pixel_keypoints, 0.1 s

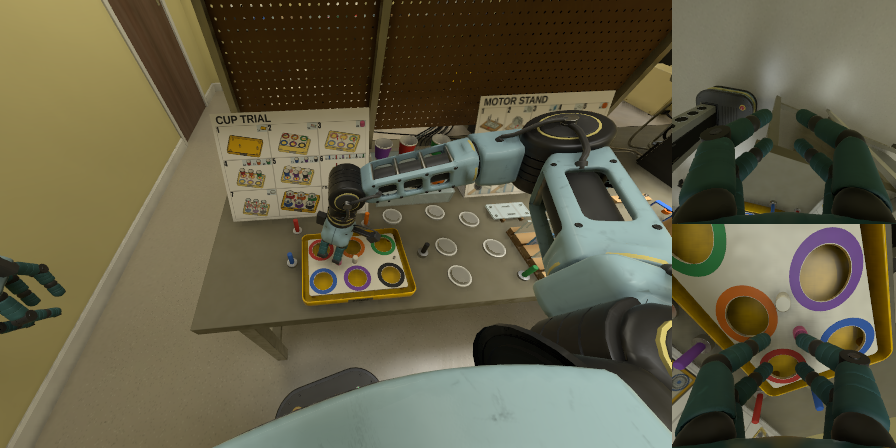R -3 65 594, -10 59 80, -37 73 -58, 25, tips 19 -21 131, 19 20 130, -19 21 131, -19 -21 131. L -510 141 399, 0 61 79, -47 -70 54, 24, tips 19 20 131, 19 -20 131, -19 -20 131, -19 20 131. Base. Head -18 52. Camera 563, 0 -62 -79

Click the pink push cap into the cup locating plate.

R503497508502525511495550504i500501502m500500500r500500499 L128574504209603503204636503m500500500r500500500
